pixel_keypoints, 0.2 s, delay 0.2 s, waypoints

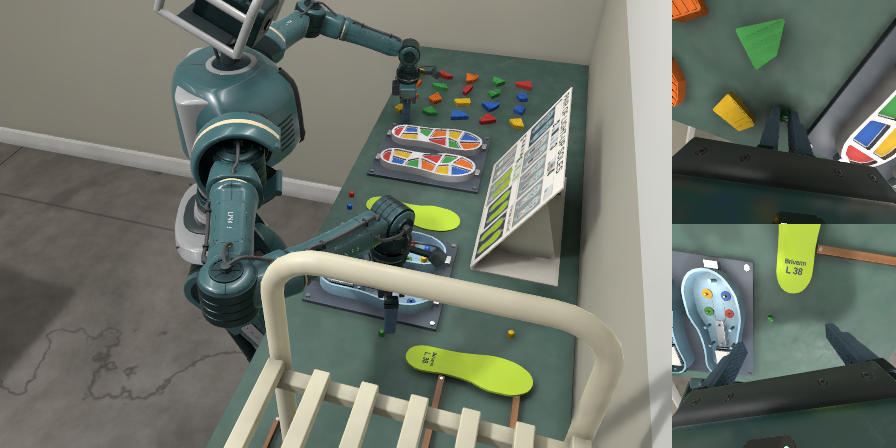R 95 148 1176, 1 76 65, 4 65 -76, 110. L 214 -331 1915, 2 76 65, -5 65 -76, 13. Base. Camera 1850, -2 -76 -65

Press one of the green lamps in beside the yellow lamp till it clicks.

R552547500546579500553656500 L572269470571326473570322468
